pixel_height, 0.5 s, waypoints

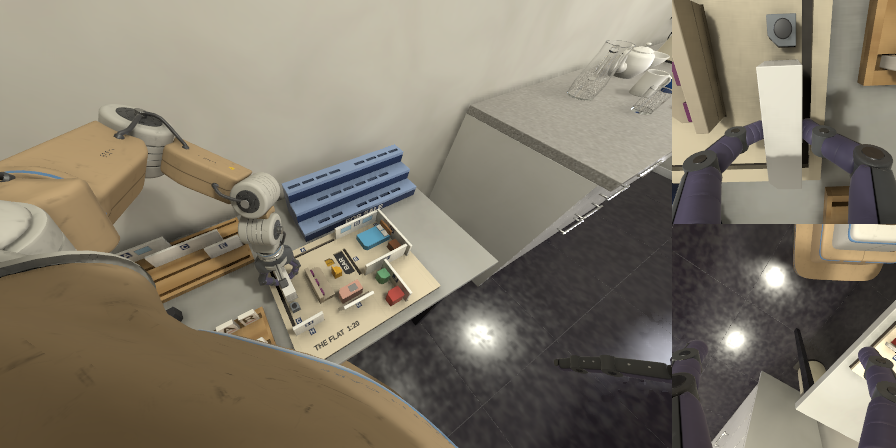R 391 382 12, 0 100 0, -88 0 48, 126, tips 0 -74 146, 0 74 147. L -148 604 281, 1 100 1, -87 1 -49, 23, tips 0 19 145, 0 -20 146. Base. Head 29 52. Camera 662, 0 79 62, 100 0 0

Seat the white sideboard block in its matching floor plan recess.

R631394280t500500500i500500500 L282278055500500500485t500473487i500540478 B500500500 E499500
